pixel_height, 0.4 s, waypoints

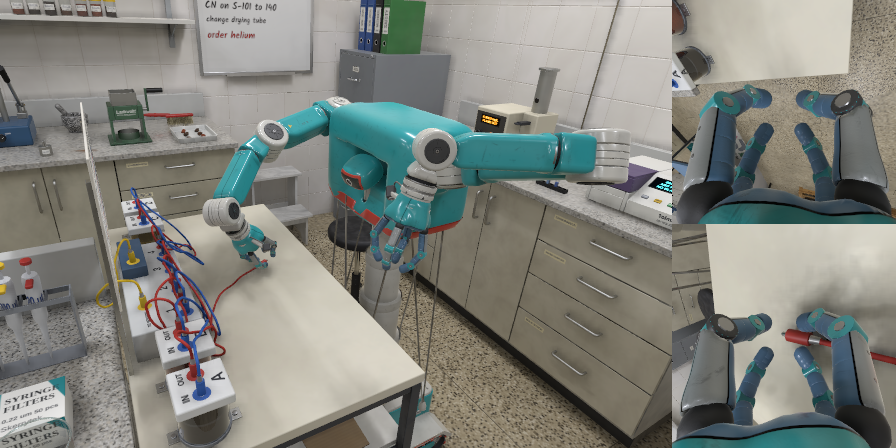R -176 616 1037, 38 82 43, -91 41 4, 34, tips 0 -24 123, 24 0 123, 0 23 123, -24 0 123. L 118 405 682, -26 95 -15, 43 26 86, 34, tips 0 24 123, 24 0 123, 0 -24 123, -24 0 123. Base. Camera 649, 2 44 90, 100 -4 0

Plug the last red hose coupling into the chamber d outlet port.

R265261014500500500499t500500500i500500500m500500500r500500500 L391260244500500500501t500501500i501500500m500499500r500500500 B500500500
